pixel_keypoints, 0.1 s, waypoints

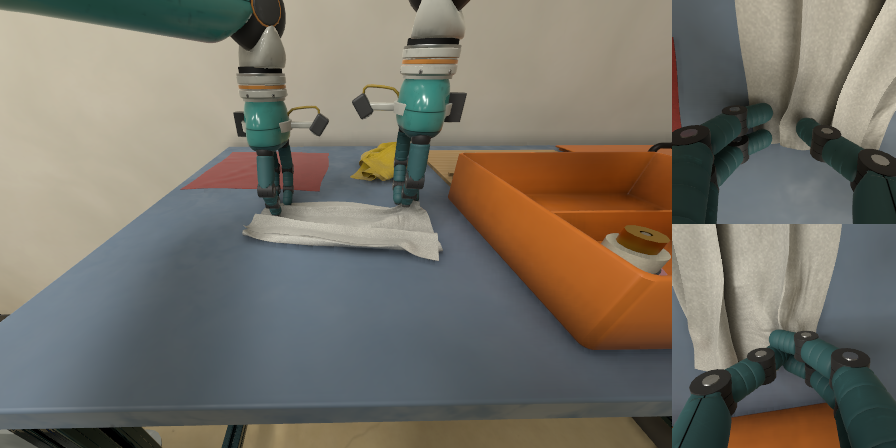R 103 -42 360, 0 84 54, 13 -53 84, 0, tips 0 -4 145, 12 -3 144, -12 6 147. L -93 -36 398, 0 86 51, -2 51 -86, 18, tips 0 18 145, 12 -17 146, -12 -17 146. Base. Head 0 32. Camera 199, 0 -85 -53

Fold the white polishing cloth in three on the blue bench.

R585321503570460501569451501t500520488i500490494m500482491 L431350506440474516443464491t500492498i500505499m500505499 B500500500 E501500
